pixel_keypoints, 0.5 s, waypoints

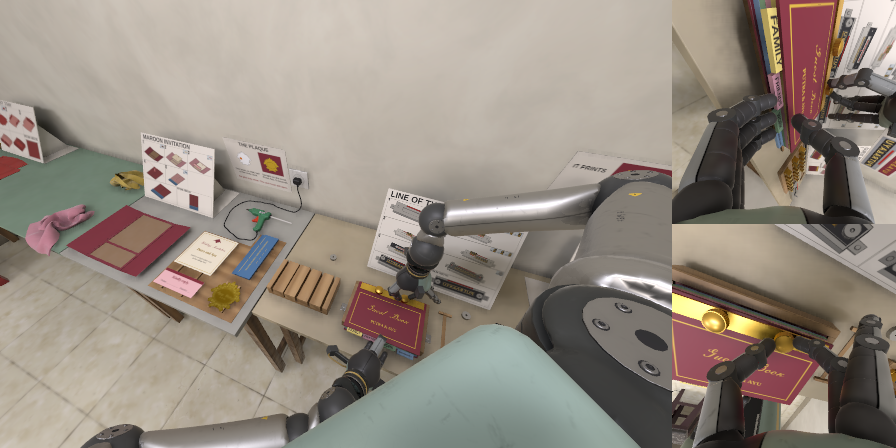R 211 221 720, 0 69 72, 100 -5 4, 19, tips 0 -19 144, 23 88 140, 0 18 146, -23 92 138. L 116 330 638, 49 -7 87, 36 -89 -27, 16, tips 0 18 144, 23 -17 147, 0 -16 147, -23 -16 146. Base. Head -26 46. Camera 757, 0 -69 -72

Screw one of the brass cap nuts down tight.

R577575500566603509570611491t500517493i500501499m500473488r500497502 L524721500544672498538690502t500501500i500501499m500499500r500500500 B500500500 E501500
